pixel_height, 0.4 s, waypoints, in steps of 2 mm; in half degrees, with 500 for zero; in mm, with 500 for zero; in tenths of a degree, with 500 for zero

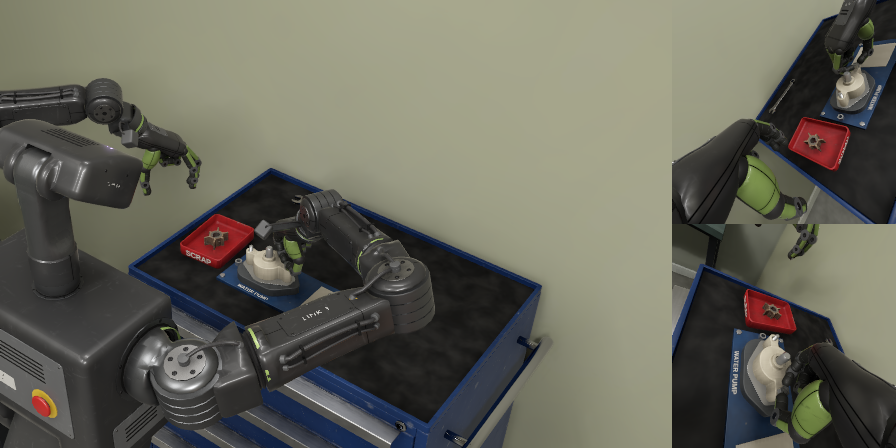R -28 1092 1342, 0 100 -1, -43 1 90, 3, tips 18 33 107, 19 59 108, 7 43 74, -10 40 66, -22 39 60. L -267 1007 1475, 1 100 -1, -91 1 -42, 73, tips 15 -3 124, 24 -90 125, 7 -91 125, -10 -40 66, -22 -39 60. Base. Camera 2111, 3 59 81, 100 -6 0

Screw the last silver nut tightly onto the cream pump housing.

R288267509500514500497t502516491i503485490m500500495r500500495l502500496 L169184552500500500499t500500500i500500500m500500500r500500500l501500500 B500500500
